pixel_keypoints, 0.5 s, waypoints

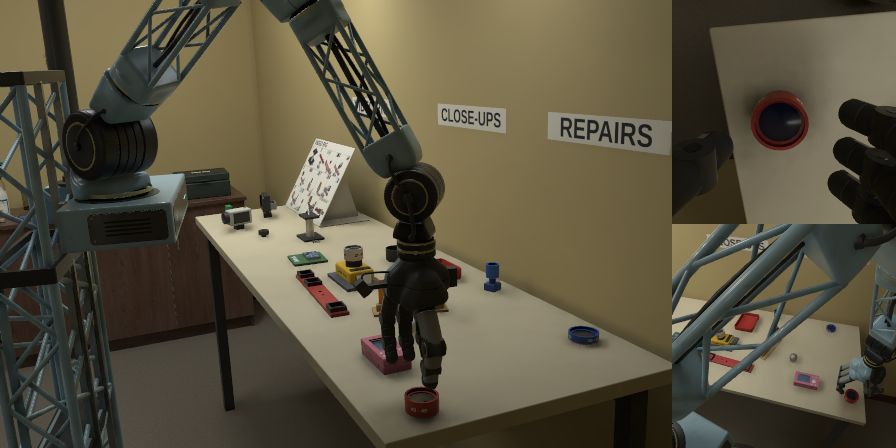R 133 220 1090, 5 97 24, -22 -22 95, 74, tips 0 -50 176, 30 47 178, 0 48 178, -30 47 178. Base. Camera 564, -6 -97 -23

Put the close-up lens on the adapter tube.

R582627504592749507575714501t500504500i500498500m500498500r500498500 B500500500
